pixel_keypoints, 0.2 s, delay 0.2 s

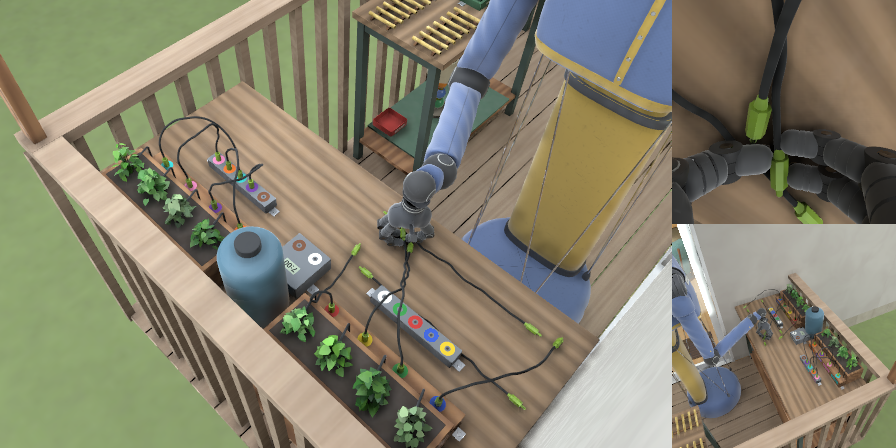R 180 42 1654, -7 50 86, -100 -7 -4, 7, tips 0 -21 157, 15 5 159, -15 13 159. Base. Camera 2195, 0 -58 -81

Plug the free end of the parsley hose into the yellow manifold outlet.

R569485496565518496558517497t500523487i500482489m500481490 B500500500
